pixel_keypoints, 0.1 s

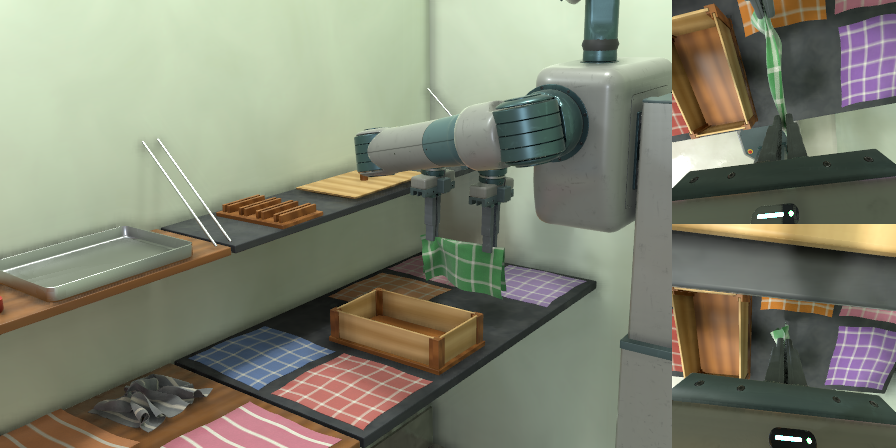R 250 30 2095, 2 96 29, 68 -22 70, 3. L 378 56 1981, 2 96 29, 68 -23 70, 9. Base. Camera 816, -4 -96 -27

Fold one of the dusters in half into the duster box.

R586448488582516491586514489 L645461489644530490639533492 B500500500
